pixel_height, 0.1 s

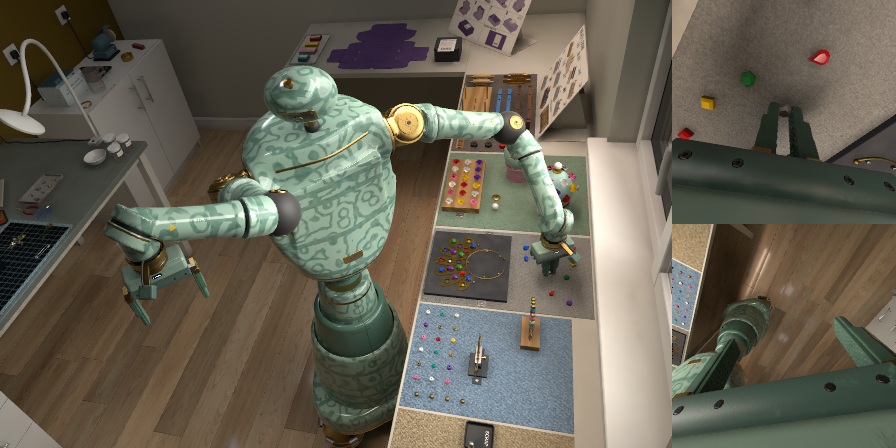R -452 812 694, 0 100 0, -90 0 -44, 110. L 421 1367 1142, 0 100 0, -97 0 -23, 14. Base. Camera 1397, -11 68 72, 99 16 0

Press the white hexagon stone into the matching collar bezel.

R174303585 L540266041500505500487 B500500500
